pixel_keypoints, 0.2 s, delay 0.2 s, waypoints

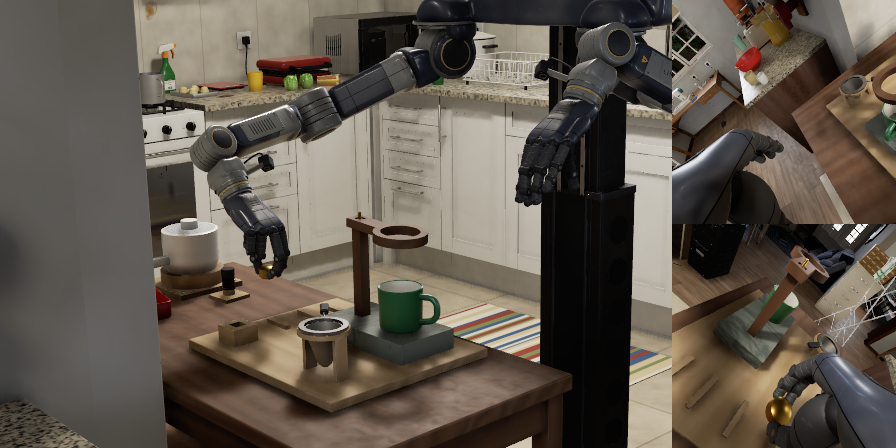R -123 80 1991, 3 97 24, 71 15 -69, 22, tips 15 28 124, 24 65 125, 6 65 125, -10 41 57, -22 41 52. L 324 -52 1705, 4 97 24, 77 -18 61, 96, tips 15 12 123, 21 -106 124, 4 -106 125, -13 -107 122, -28 -104 102. Base. Camera 1525, -3 -97 -24

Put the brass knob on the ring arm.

R458393479454494474469494484t501512497i499495499m500494498r500501499l500500500 L711331500735439500685457500 B500500500
